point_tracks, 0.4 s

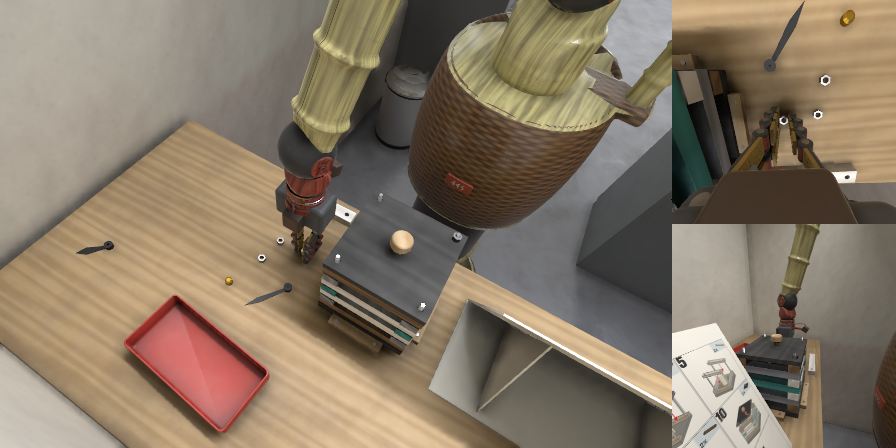R -61 47 771, -8 54 84, -86 -47 22, 14. Base. Camera 695, 8 -55 -83
0: (304.8, 212.3, 0.671)
1: (311.1, 250.9, 0.768)
2: (296.8, 242.7, 0.775)
base: (0.000, 0.000, 0.000)

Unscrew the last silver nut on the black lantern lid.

0: (304.9, 212.5, 0.671)
1: (314.0, 252.8, 0.766)
2: (294.1, 241.4, 0.776)
